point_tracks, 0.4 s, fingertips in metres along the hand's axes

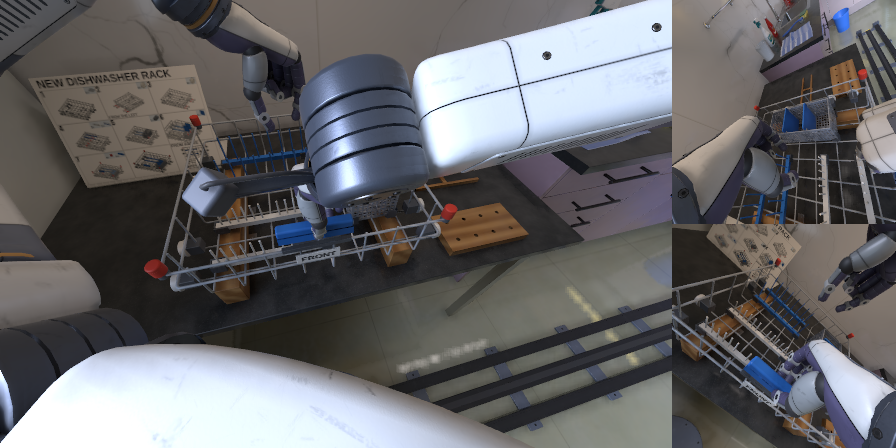R -33 0 357, 1 63 78, -35 -73 59, 13, tips 15 30 124, 21 59 125, 4 57 125, -12 55 122, -28 55 109. L -83 -166 362, 0 61 79, -73 54 -42, 20, tips 15 -22 124, 15 -71 126, 7 -44 74, -10 -40 66, -21 -39 60. Base. Camera 514, 0 -62 -79
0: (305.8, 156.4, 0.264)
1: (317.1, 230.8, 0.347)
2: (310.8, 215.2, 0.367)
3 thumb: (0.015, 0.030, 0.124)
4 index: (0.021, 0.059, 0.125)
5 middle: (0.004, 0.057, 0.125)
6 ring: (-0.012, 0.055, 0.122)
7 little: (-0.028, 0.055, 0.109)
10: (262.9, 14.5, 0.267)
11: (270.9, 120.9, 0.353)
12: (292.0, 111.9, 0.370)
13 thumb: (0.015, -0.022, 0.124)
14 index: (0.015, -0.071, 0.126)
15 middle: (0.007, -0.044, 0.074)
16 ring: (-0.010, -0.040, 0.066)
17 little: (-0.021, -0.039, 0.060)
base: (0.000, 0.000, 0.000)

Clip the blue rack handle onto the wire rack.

0: (304.1, 163.1, 0.274)
1: (316.3, 231.8, 0.359)
2: (312.5, 222.7, 0.371)
3 thumb: (0.015, 0.047, 0.119)
4 index: (0.020, 0.048, 0.121)
5 middle: (0.004, 0.054, 0.124)
6 ring: (-0.012, 0.051, 0.121)
10: (262.9, 14.5, 0.267)
11: (271.1, 120.8, 0.353)
12: (291.8, 112.0, 0.370)
13 thumb: (0.015, -0.023, 0.124)
15 middle: (0.007, -0.043, 0.074)
17 little: (-0.021, -0.039, 0.059)
